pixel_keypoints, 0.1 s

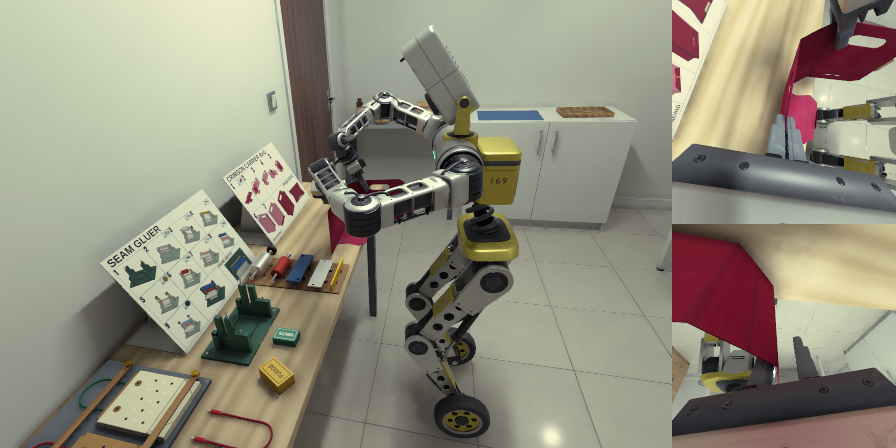R 114 -145 1433, 51 73 45, -12 -46 88, 26. L -1 -72 1288, 21 41 89, 96 6 -25, 1. Base. Camera 707, -7 -88 -48

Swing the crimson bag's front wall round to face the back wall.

R515399496526444497523437497 L491442500500468501497468499 B500500500
